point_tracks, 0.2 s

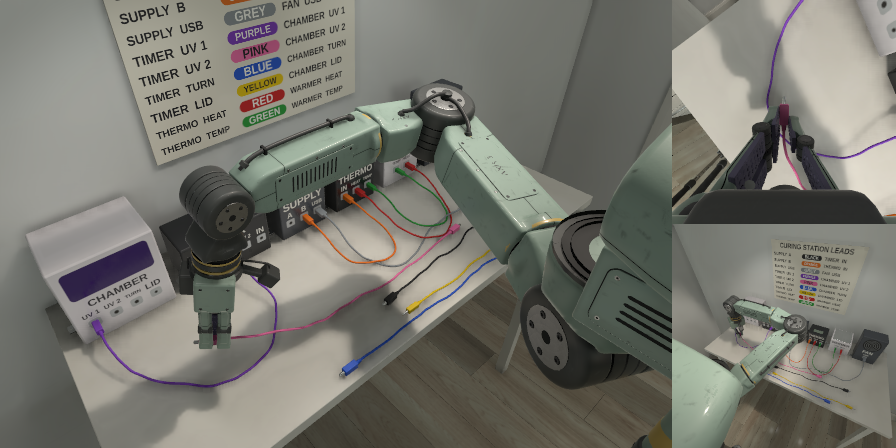R -183 166 686, -17 78 60, -13 -62 77, 11. Base. Camera 647, -3 -77 -63
0: (215.3, 276.1, 0.614)
1: (213.8, 340.6, 0.674)
2: (215.3, 324.3, 0.698)
base: (0.000, 0.000, 0.000)

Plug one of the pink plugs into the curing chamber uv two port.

0: (186.2, 273.8, 0.618)
1: (186.6, 331.4, 0.688)
2: (191.5, 320.9, 0.703)
